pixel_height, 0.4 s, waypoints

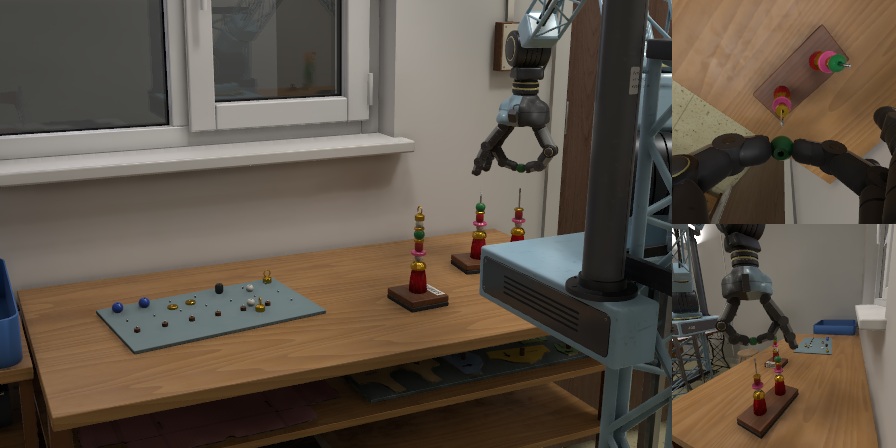R 428 401 1967, -1 100 0, -86 -1 50, 16, tips 0 -23 158, 30 95 176, 0 16 159, -30 94 176. Base. Camera 629, 0 26 97, 100 0 0

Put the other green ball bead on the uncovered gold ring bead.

R519182197500500500485t500505498i500500500m500493496r500500500 B500500500
